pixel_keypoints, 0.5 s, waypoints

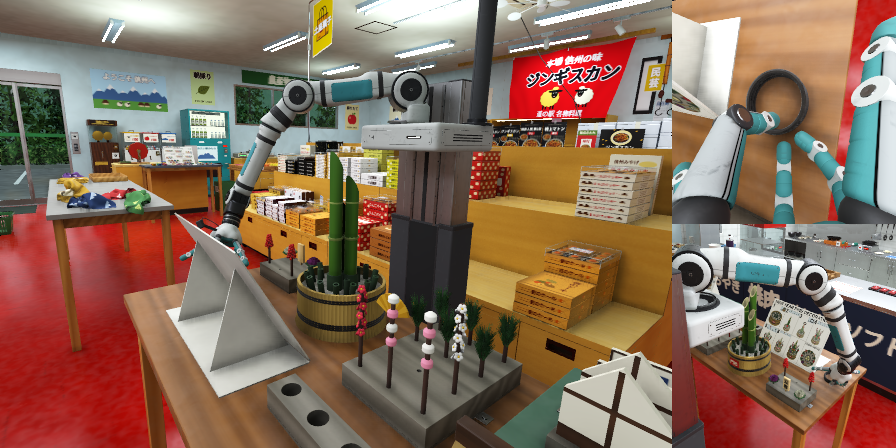R -382 143 1190, -16 91 -38, 19 41 89, 26, tips 0 -21 146, 111 -36 131, 12 17 146, -12 17 147, -113 -37 129. Base. Camera 1190, 2 -98 -22

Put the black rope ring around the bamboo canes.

R392525503378573500386580507t500500500i503499497m501500500r500500500l500500500 B500500500
